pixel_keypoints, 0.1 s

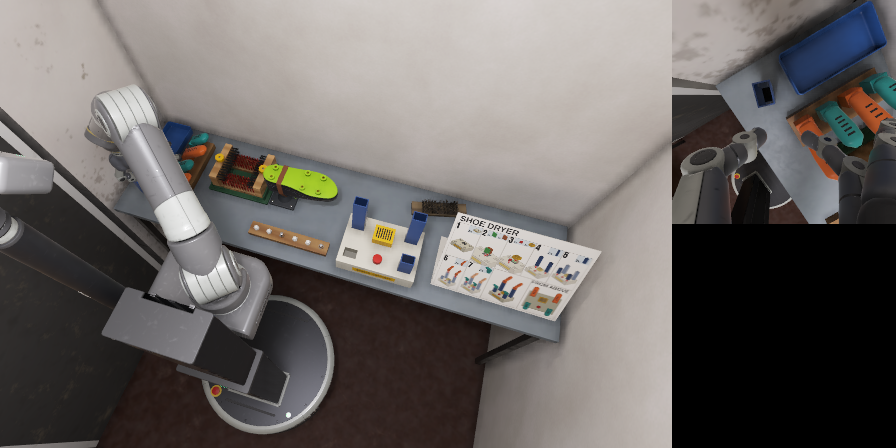R -673 -184 1425, -6 28 96, 77 -59 22, 46, tips 0 -35 175, 30 122 159, 0 34 178, -30 123 159. Base. Camera 1368, -1 -44 -90

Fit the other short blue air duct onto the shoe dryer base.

R284395517289428514306407518t500500500i500503497m500500500r500503497 B500500500
